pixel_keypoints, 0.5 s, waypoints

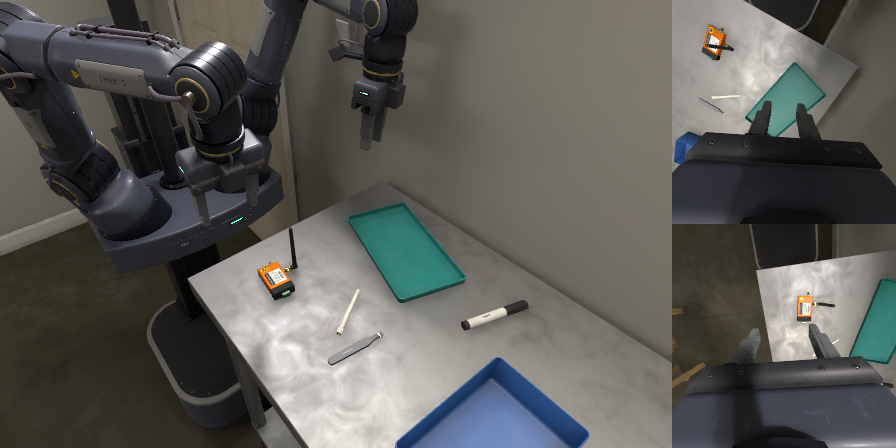R -169 -27 668, -10 64 76, 81 -40 44, 70. L 68 -164 816, -8 78 62, 52 -50 70, 35. Camera 643, -2 -76 -65

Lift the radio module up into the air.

R454505596421560609466531598 L546314485528400473531417467
